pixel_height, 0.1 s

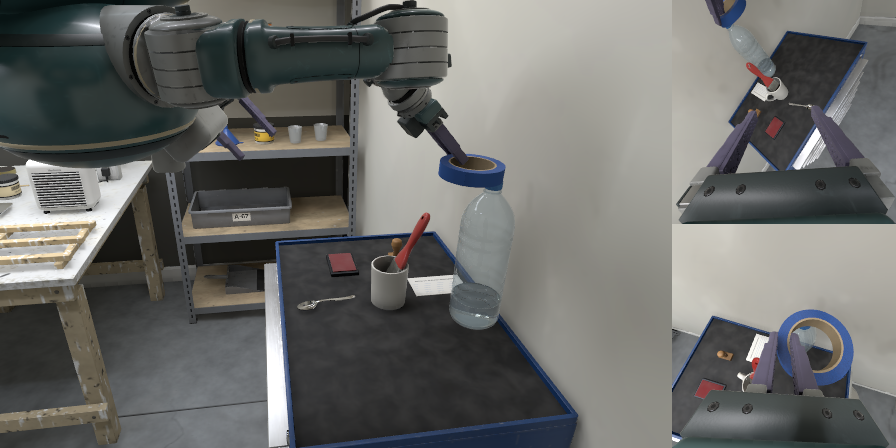R 224 249 830, 64 72 25, 36 0 -93, 17. L -163 250 921, 68 68 -27, -62 34 -70, 80. Camera 600, 0 42 91, 100 -1 0

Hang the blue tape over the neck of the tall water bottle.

R472149356501485498483
